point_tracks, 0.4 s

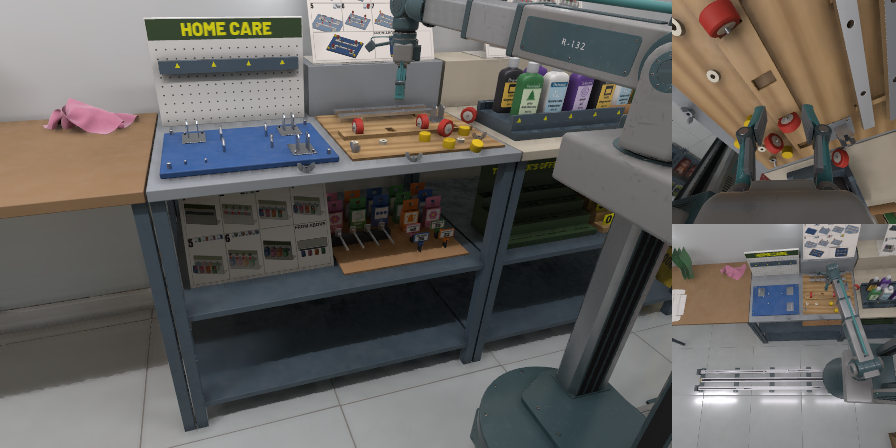R 182 -376 1263, -2 87 48, 18 -47 86, 45. Base. Camera 1202, 1 -87 -49
0: (402.7, 46.5, 1.205)
1: (398.2, 94.0, 1.235)
2: (399.6, 89.0, 1.291)
base: (0.000, 0.000, 0.000)

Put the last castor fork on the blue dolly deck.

0: (435.2, 44.3, 1.283)
1: (422.4, 87.9, 1.326)
2: (438.3, 85.5, 1.357)
